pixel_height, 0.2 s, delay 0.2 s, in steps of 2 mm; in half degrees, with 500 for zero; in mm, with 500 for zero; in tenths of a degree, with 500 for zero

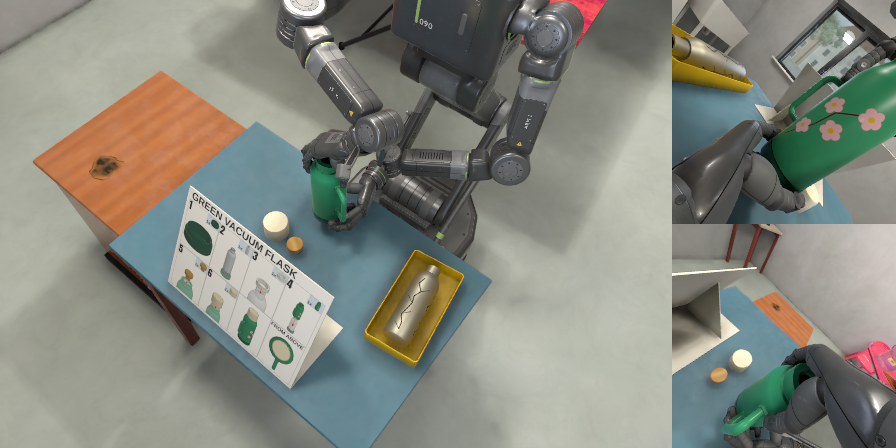R -2 954 699, -1 100 0, -86 0 51, 73, tips 15 3 125, 21 89 126, 4 93 126, -13 90 122, -28 88 109. L 3 1109 712, -96 4 -26, -26 -1 96, 81, tips 15 -1 124, 23 -97 126, 6 -96 125, -10 -43 56, -22 -41 51. Base. Camera 1926, 2 86 51, 100 -2 0

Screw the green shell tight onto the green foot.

R325173487501499501485t502546492i499476498m500487499r502493500 L330206409500500500515t500513498i500492499m500489500r500502506l500501504 B500500500
